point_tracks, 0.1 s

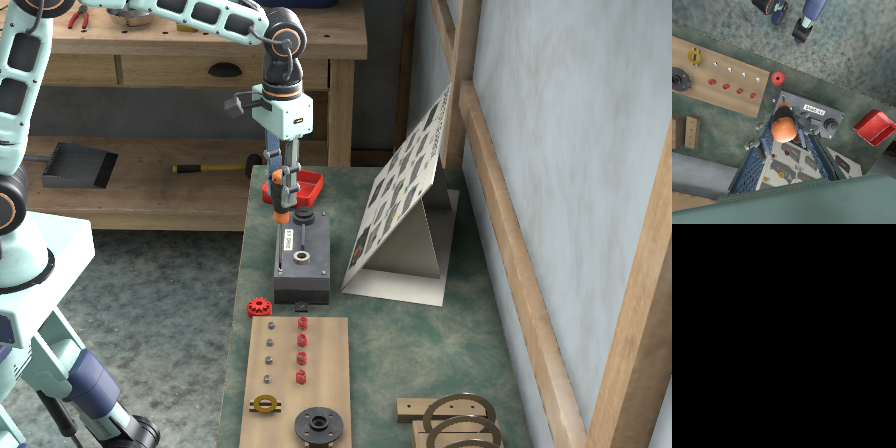R -93 -60 1528, -4 83 56, -58 -47 66, 32. Base. Camera 1051, 3 -83 -56
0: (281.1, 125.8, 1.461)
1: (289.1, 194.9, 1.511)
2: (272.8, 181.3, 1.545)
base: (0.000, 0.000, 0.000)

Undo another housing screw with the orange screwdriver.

0: (281.1, 127.9, 1.463)
1: (284.1, 192.6, 1.524)
2: (277.8, 187.4, 1.537)
